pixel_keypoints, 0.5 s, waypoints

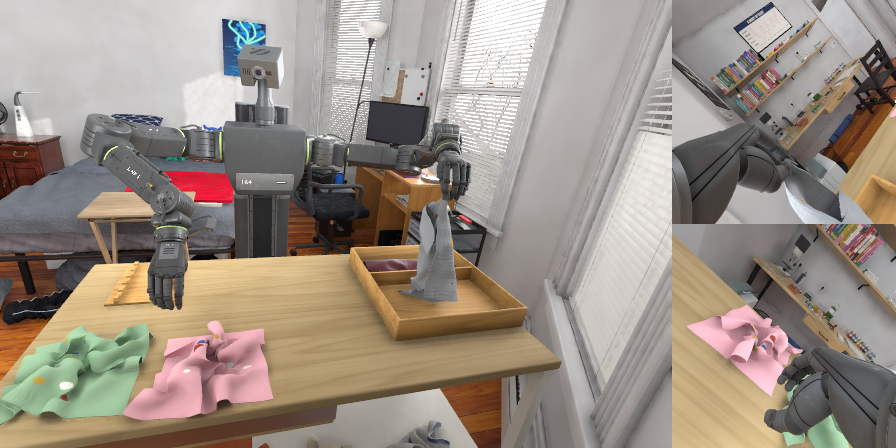R -328 154 696, -7 95 31, 26 32 -91, 32, tips 13 17 105, 18 62 105, 3 62 105, -11 62 103, -23 64 92. L 250 -64 762, -9 99 -9, 1 9 100, 0, tips 15 -43 101, 19 -51 106, 3 -41 103, -11 -39 102, -23 -41 92. Base. Camera 499, 8 -93 -37

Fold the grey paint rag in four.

R338529500345599504340620496t500501500i500500500m500500500r500500500l500500500 L595334470589411450591405449t503473481i496527487m501506496r500500500l500500500 B500500500
